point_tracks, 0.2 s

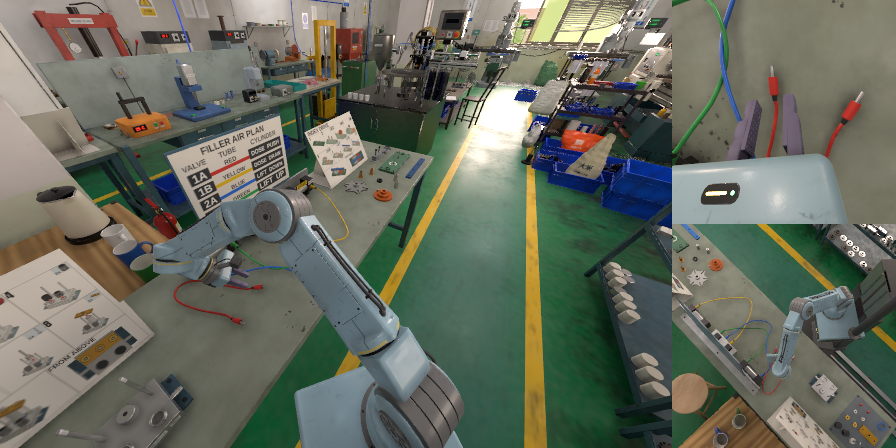R -276 177 668, 62 50 61, 19 66 -73, 26. Camera 641, 0 -75 -66
0: (203.2, 267.1, 0.595)
1: (243.3, 275.9, 0.685)
2: (241.5, 289.2, 0.651)

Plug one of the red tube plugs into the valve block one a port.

0: (204.4, 268.4, 0.600)
1: (244.0, 277.0, 0.690)
2: (242.3, 290.2, 0.656)
